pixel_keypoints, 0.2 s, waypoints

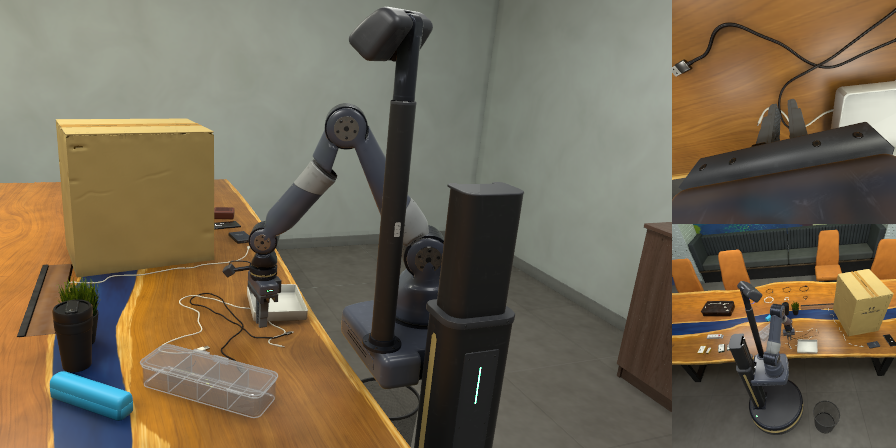R -191 247 1481, -7 96 29, -41 -29 86, 14. Camera 1491, 6 -95 -29

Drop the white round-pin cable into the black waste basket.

R415563505418633505408623505
